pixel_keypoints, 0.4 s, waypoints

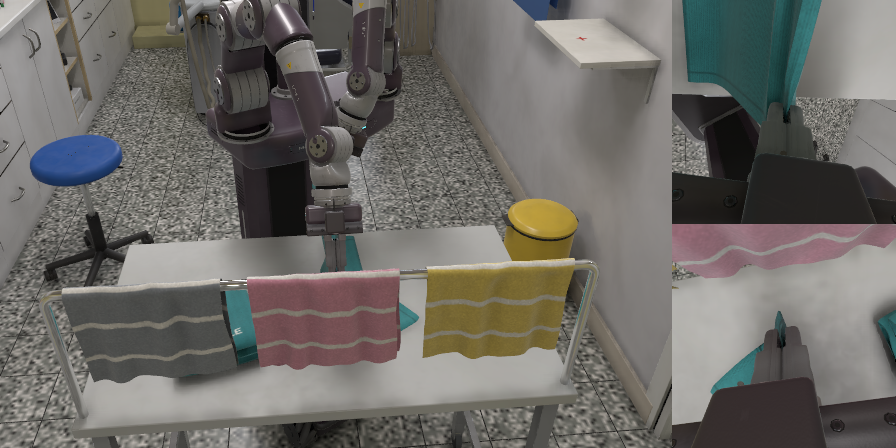R 1 89 1116, 6 99 10, -100 6 -6, 5. L -24 -103 1399, -38 84 38, -91 -28 -29, 4. Base. Camera 1696, -1 -82 -57

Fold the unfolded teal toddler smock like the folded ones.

R480440476492545475475546475 L503332483472400480479405480 B500500500
